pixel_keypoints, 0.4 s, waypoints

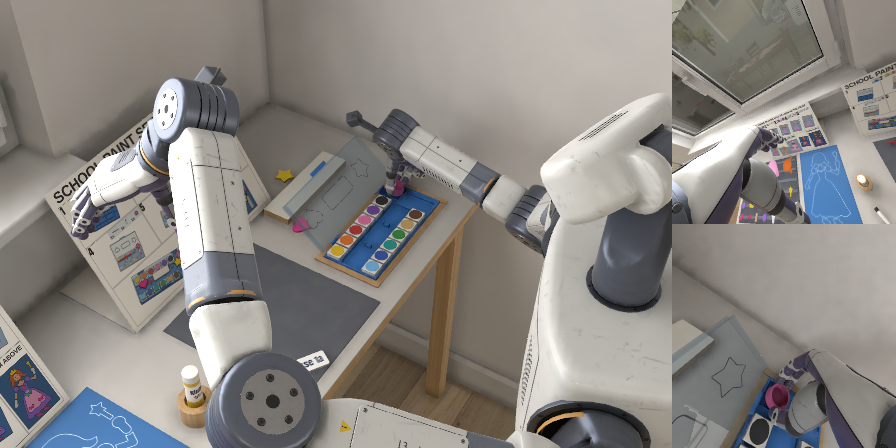R 126 -84 1941, -15 74 66, 52 -51 69, 29, tips 15 23 124, 24 67 126, 7 67 125, -10 43 56, -22 41 51. L -244 1 1147, 1 72 69, 98 14 -16, 96, tips 15 12 123, 21 -106 124, 4 -106 125, -13 -107 122, -28 -104 102. Base. Camera 1310, -1 -72 -69

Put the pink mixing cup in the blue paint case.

R573370501557445503565433498t502516496i499492498m500492497r500500500l501498501 L285386500 B500500500
